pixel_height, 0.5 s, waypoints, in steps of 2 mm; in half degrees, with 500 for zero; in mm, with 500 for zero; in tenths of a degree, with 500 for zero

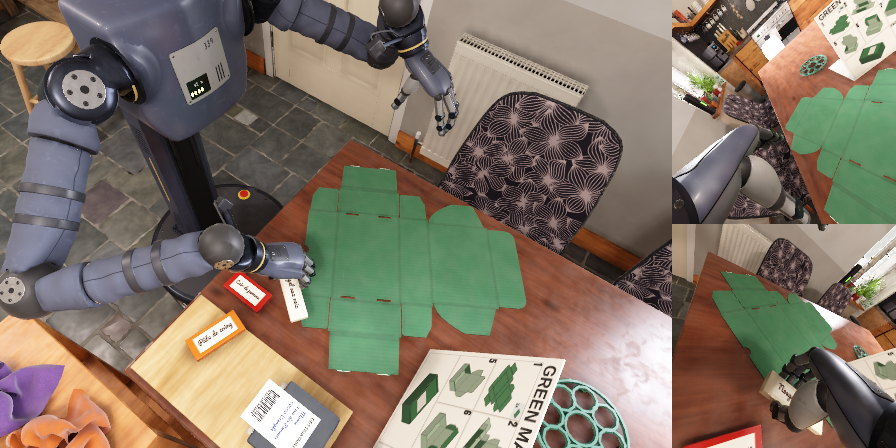R -55 790 383, 0 100 0, 94 0 34, 31, tips 16 26 123, 21 73 125, 4 73 125, -12 73 121, -28 69 109. L 215 605 667, 0 100 0, -81 0 59, 96, tips 15 12 123, 21 -106 124, 4 -106 125, -13 -107 122, -28 -104 102. Base. Camera 1612, 5 84 54, 100 -6 0

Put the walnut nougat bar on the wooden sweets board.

R262308411500565500486t501513497i500491498m500496499r500498500l500500500 L419116504500500500500
